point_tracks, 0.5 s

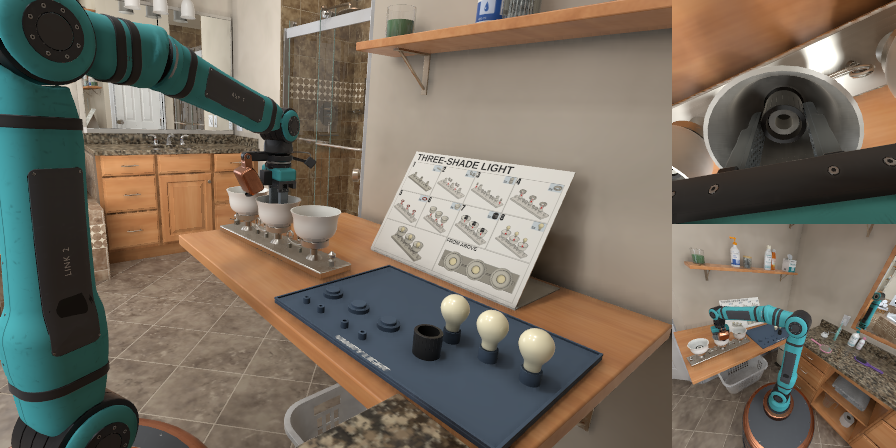R -151 -28 1059, -5 96 26, 53 25 -81, 42. Base. Camera 1156, 5 -96 -26
0: (277.6, 166.0, 1.027)
1: (272.2, 209.5, 1.084)
2: (282.2, 214.8, 1.034)
base: (0.000, 0.000, 0.000)

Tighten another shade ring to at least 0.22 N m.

0: (277.6, 166.2, 1.028)
1: (284.2, 210.7, 1.080)
2: (269.9, 214.0, 1.038)
